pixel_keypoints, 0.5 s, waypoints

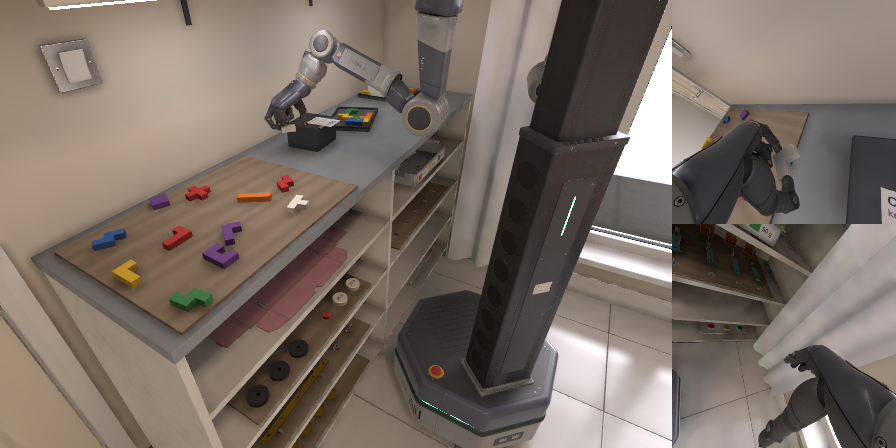R 741 -75 1314, 4 83 55, -22 -53 82, 96, tips 15 -12 123, 21 106 124, 4 106 125, -13 107 122, -28 104 102. L -133 -260 1047, 3 83 56, 97 -17 20, 21, tips 16 -22 107, 17 -71 108, 6 -45 63, -10 -43 55, -22 -42 51. Base. Camera 1327, -4 -83 -56

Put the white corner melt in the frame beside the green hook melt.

R719420500t500500500 L483261629489321618481322625t500493498i501508497m500500500r500500500l500500500 B500500500
